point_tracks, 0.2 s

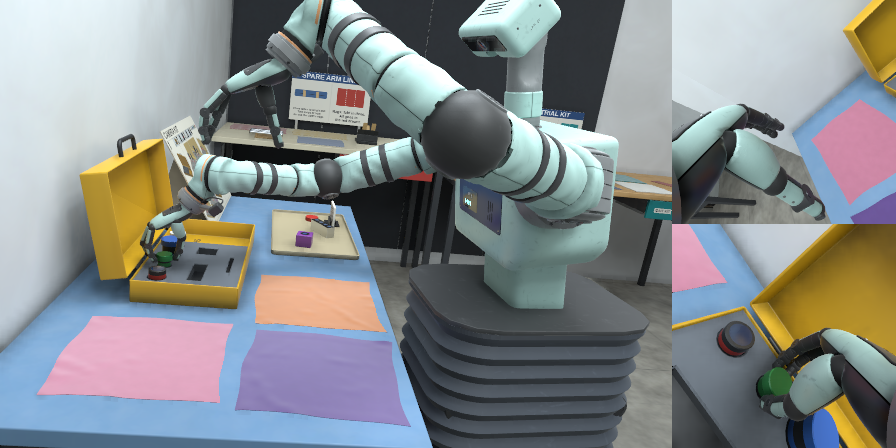R -358 66 1172, -11 95 30, -96 -2 -29, 30, tips 12 16 104, 20 58 105, 4 59 105. L -130 -120 790, -10 96 28, 98 5 19, 81, tips 13 10 103, 18 -89 104, 3 -90 105. Base. Camera 488, 11 -96 -28
0: (164.2, 199.5, 1.136)
1: (175.3, 255.0, 1.179)
2: (150.3, 254.8, 1.164)
3: (0.012, 0.016, 0.104)
4: (0.020, 0.058, 0.105)
5: (0.004, 0.059, 0.105)
10: (247.4, 48.2, 0.757)
11: (278.1, 140.2, 0.799)
12: (205.4, 134.4, 0.780)
13: (0.013, 0.010, 0.103)
14: (0.018, -0.089, 0.104)
15: (0.003, -0.090, 0.105)
base: (0.000, 0.000, 0.000)

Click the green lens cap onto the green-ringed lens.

0: (164.4, 199.6, 1.136)
1: (178.4, 255.1, 1.181)
2: (147.3, 254.9, 1.162)
3: (0.012, 0.010, 0.104)
4: (0.020, 0.066, 0.105)
5: (0.004, 0.068, 0.105)
10: (247.7, 48.3, 0.757)
11: (278.2, 140.3, 0.799)
12: (205.6, 134.4, 0.780)
